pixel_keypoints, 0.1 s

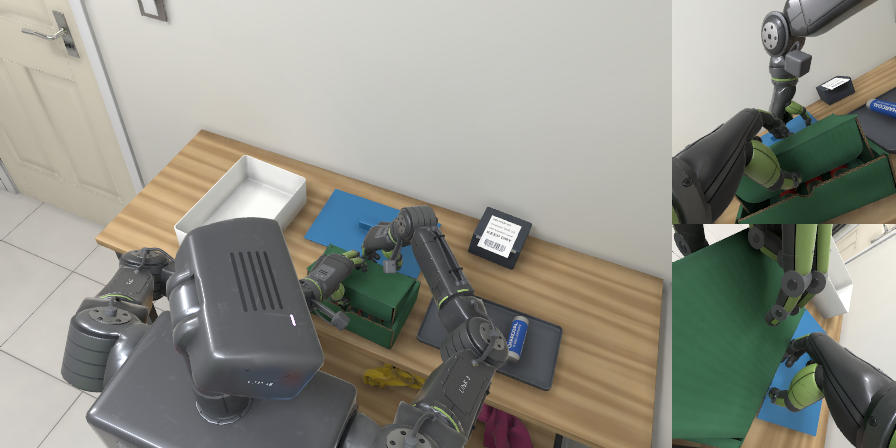R 118 91 1319, 26 56 79, -85 -26 46, 42, tips 15 19 124, 24 75 126, 6 75 125, -10 40 66, -21 39 59. L 37 129 1215, 38 32 87, -41 90 -16, 62, tips 15 -8 124, 24 -85 125, 6 -85 125, -10 -40 66, -21 -39 59. Base. Camera 1114, 2 -66 -75

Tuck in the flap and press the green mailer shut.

R538514500560561500537550500t500500500i501500500m500499500r500500500l500500500 L495569502508613503523566502t499497500i500500500r500500500l500500500 B500500500
